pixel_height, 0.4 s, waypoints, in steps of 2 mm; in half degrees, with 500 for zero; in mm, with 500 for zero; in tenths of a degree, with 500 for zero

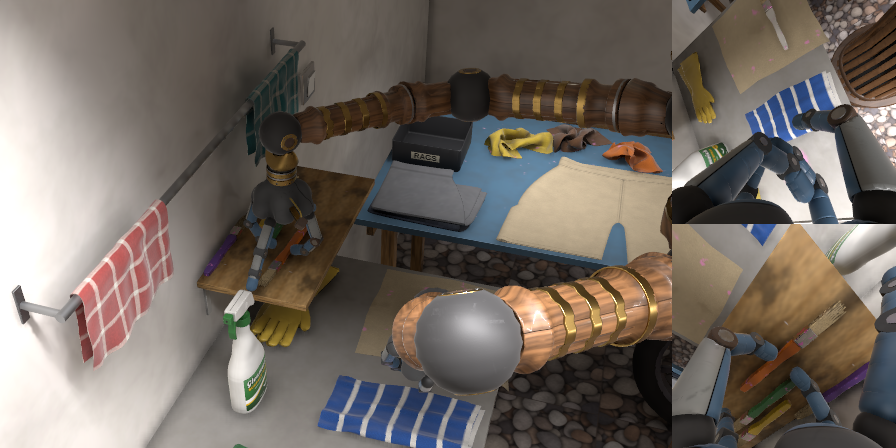R -123 1073 1380, -3 100 1, -92 -3 38, 32, tips 0 -25 163, 146 0 157, 0 26 163, -144 0 160. L 142 1107 1074, 1 88 48, 100 0 -2, 38, tips 0 30 175, -27 0 110, 0 -27 179, 12 0 140. Base. Camera 2206, -1 59 81, 100 1 0

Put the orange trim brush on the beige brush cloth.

R284257555500500500501t500500500i500500501m500501500r497500497 L421365549500500500501t500500500i501500504m500500500r506500489 B500500500
